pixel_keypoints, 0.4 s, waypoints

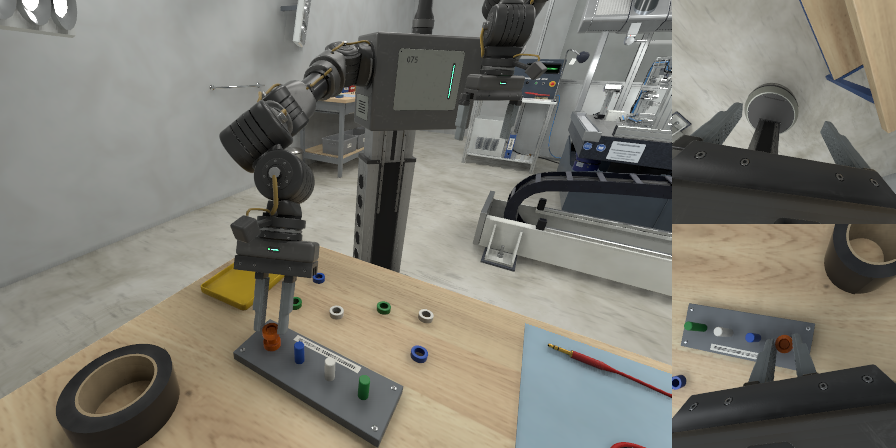R -93 142 453, -10 100 -2, -99 -9 12, 24. L 334 -205 718, -3 89 45, -97 9 -23, 110. Camera 390, 3 -89 -45

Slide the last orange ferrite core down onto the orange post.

R443526505447651507424647504 L658278500
